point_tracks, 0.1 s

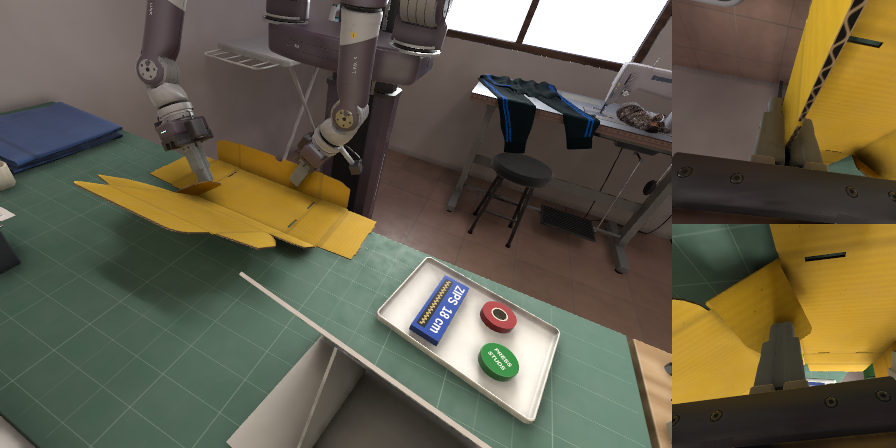R -286 -103 736, 32 91 25, 45 -38 81, 0. L -94 -113 832, -55 50 67, -44 51 -74, 8. Base. Camera 1233, 12 -78 -62
0: (179.9, 121.5, 0.707)
1: (200.3, 177.2, 0.728)
2: (207.3, 174.7, 0.745)
10: (322.3, 145.1, 0.751)
11: (293.9, 179.2, 0.822)
12: (299.8, 174.6, 0.842)
base: (0.000, 0.000, 0.000)

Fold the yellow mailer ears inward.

0: (182.7, 102.1, 0.728)
1: (202.7, 156.7, 0.750)
2: (209.4, 154.8, 0.766)
10: (322.2, 145.3, 0.752)
11: (294.1, 179.2, 0.824)
12: (299.8, 174.8, 0.843)
